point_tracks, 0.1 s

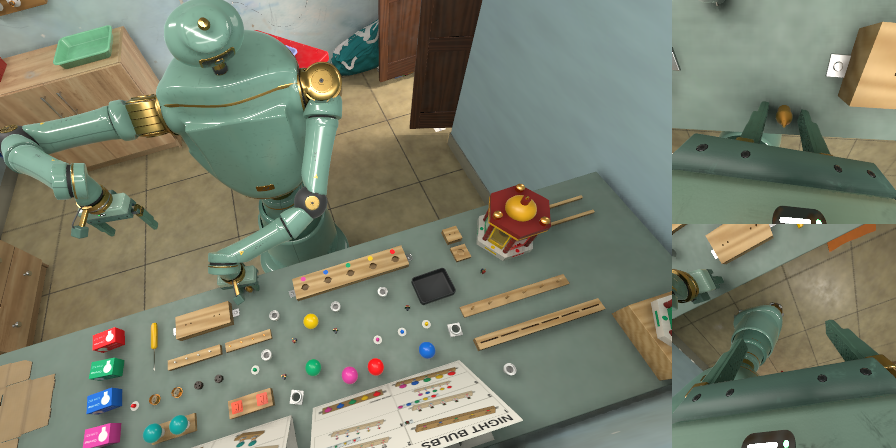R -546 10 920, 12 49 86, -99 15 5, 110. L -282 209 1113, 12 50 86, -99 16 4, 42. Base. Camera 1042, -11 -50 -86
0: (99.3, 202.5, 0.817)
1: (154.4, 223.1, 0.917)
2: (107.9, 230.5, 0.923)
10: (234.3, 273.7, 1.010)
11: (238.6, 288.8, 1.115)
12: (257.3, 285.9, 1.112)
base: (0.000, 0.000, 0.000)

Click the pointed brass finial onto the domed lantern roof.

0: (99.3, 202.5, 0.817)
1: (154.4, 223.1, 0.917)
2: (107.9, 230.6, 0.924)
10: (234.3, 273.9, 1.010)
11: (244.7, 288.0, 1.114)
12: (251.3, 287.0, 1.113)
